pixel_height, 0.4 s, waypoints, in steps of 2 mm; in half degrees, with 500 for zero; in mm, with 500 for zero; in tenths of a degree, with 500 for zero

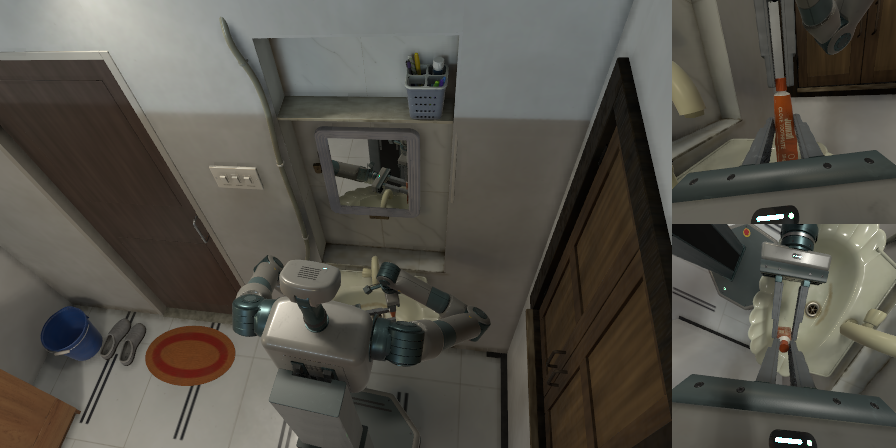R -32 1824 900, 0 100 1, -13 -1 99, 17. L -37 1900 900, 99 0 13, 13 -6 -99, 35. Base. Camera 2827, -11 80 58, 99 14 0

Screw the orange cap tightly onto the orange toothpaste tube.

R391305501500501500495 L391314464500500500496 B500500500
